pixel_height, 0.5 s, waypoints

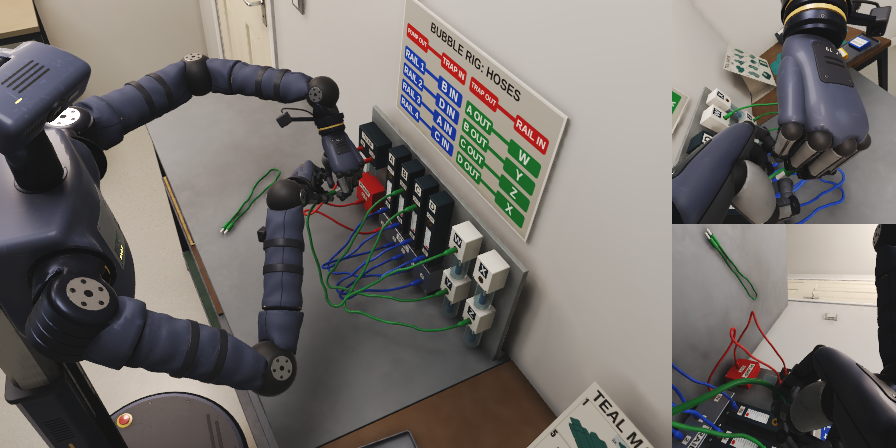R -22 885 974, 67 64 38, -49 0 87, 0, tips 15 36 124, 16 56 125, 6 45 63, -10 42 56, -22 42 51. L 1 891 985, -4 100 -3, -49 0 87, 11, tips 17 -29 106, 18 -66 108, 6 -43 74, -10 -41 64, -22 -39 58. Base. Camera 1157, 0 71 71, 100 0 0

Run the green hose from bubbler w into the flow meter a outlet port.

R326193270t503527488i505473487m500500500r500500500l501500500 L326161308507500488501t500501500i500500500m499500499r500500501l501500502
